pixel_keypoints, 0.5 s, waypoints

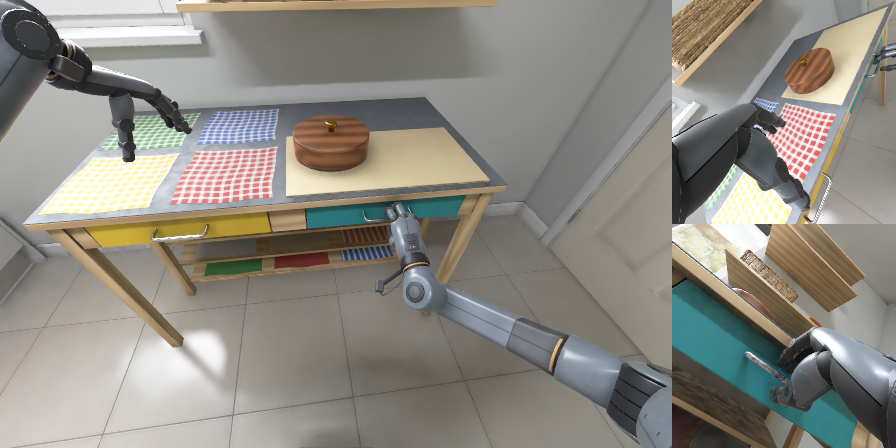R 145 -9 733, -11 -33 94, -6 -94 -34, 30, tips 17 23 124, 26 70 124, 6 70 125, -13 40 66. L -332 -157 506, 0 71 71, -42 65 -64, 96, tips 17 13 122, 29 -106 123, 6 -107 125, -18 -107 121. Base. Head 0 45. Camera 1219, 0 -71 -71

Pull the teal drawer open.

R566515515552501511552480515t500503500i500498500m500498500r500500500 L285265501293395501345353501 B500500500 E500500
